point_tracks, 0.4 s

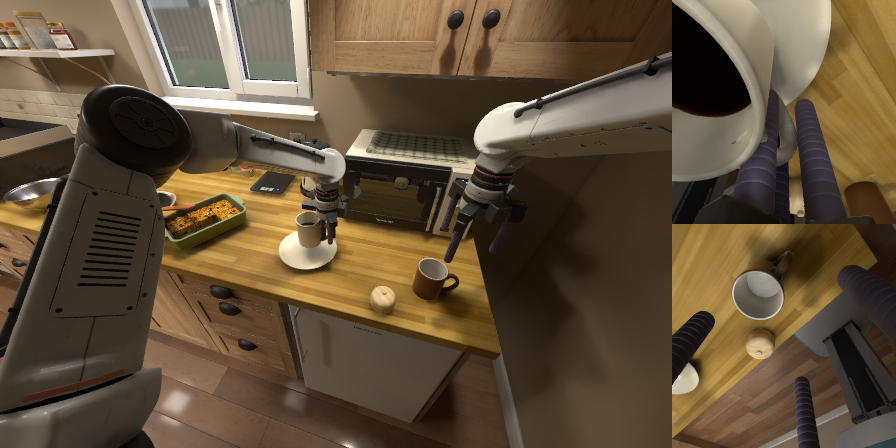R 290 45 548, 0 79 62, 96 17 -22, 116. L -22 44 770, 1 79 62, 73 -43 53, 18. Camera 590, 0 -79 -62
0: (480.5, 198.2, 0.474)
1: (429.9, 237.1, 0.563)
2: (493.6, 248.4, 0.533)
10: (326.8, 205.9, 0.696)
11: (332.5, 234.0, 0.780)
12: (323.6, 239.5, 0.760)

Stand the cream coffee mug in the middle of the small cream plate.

0: (480.9, 198.4, 0.475)
1: (430.3, 237.2, 0.564)
2: (493.9, 248.5, 0.534)
10: (324.0, 210.3, 0.705)
11: (327.3, 238.9, 0.784)
12: (322.7, 241.7, 0.774)
